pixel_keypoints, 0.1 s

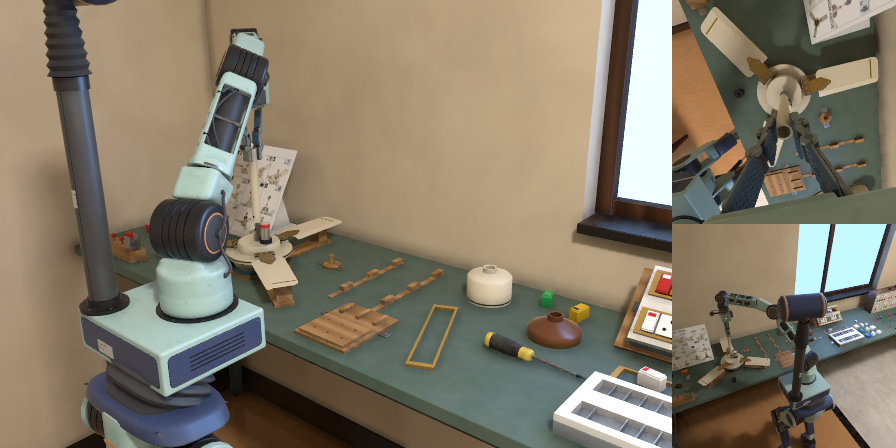R -219 -187 1739, 3 95 31, 68 -25 69, 21. Base. Camera 689, -3 -95 -31

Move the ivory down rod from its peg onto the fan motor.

R413327501411396503421393500
